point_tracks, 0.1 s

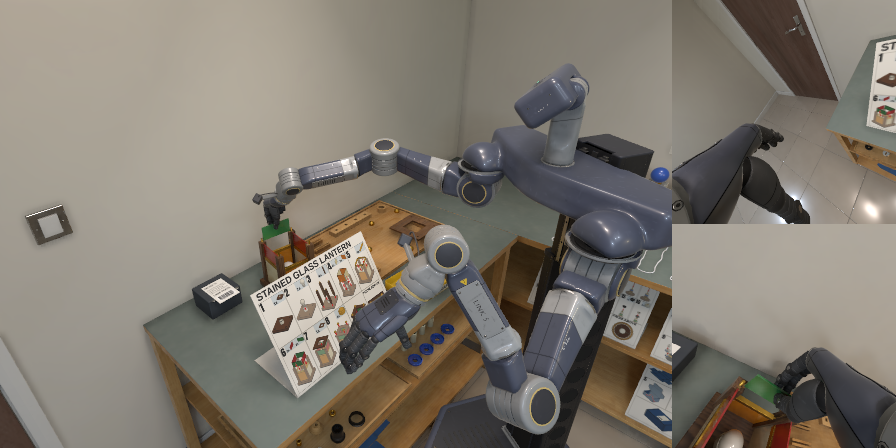R -210 3 1492, 2 84 54, -57 -44 69, 0, tips 15 39 124, 24 52 125, 6 53 125, -10 43 56, -22 41 51. L 75 231 801, 5 87 49, 96 -17 20, 96, tips 15 12 123, 21 -106 124, 4 -106 125, -13 -107 122, -28 -104 102. Base. Camera 963, -4 -87 -49
0: (270.1, 192.9, 1.426)
1: (274.9, 225.1, 1.485)
2: (272.1, 222.5, 1.498)
3: (0.015, 0.039, 0.124)
4: (0.024, 0.052, 0.125)
5: (0.006, 0.053, 0.125)
6: (-0.010, 0.043, 0.056)
7: (-0.022, 0.041, 0.051)
10: (375.6, 297.9, 0.742)
11: (405.2, 342.1, 0.813)
12: (345.3, 356.5, 0.789)
13: (0.015, 0.012, 0.123)
14: (0.021, -0.106, 0.124)
15: (0.004, -0.106, 0.125)
16: (-0.013, -0.107, 0.122)
17: (-0.028, -0.104, 0.102)
base: (0.000, 0.000, 0.000)

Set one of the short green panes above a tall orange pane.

0: (270.4, 194.8, 1.431)
1: (275.1, 226.8, 1.489)
2: (272.4, 224.2, 1.503)
3: (0.017, 0.049, 0.121)
4: (0.023, 0.047, 0.123)
5: (0.006, 0.048, 0.123)
7: (-0.022, 0.042, 0.051)
10: (375.8, 297.8, 0.742)
11: (405.4, 342.0, 0.813)
12: (345.5, 356.4, 0.789)
base: (0.000, 0.000, -0.001)
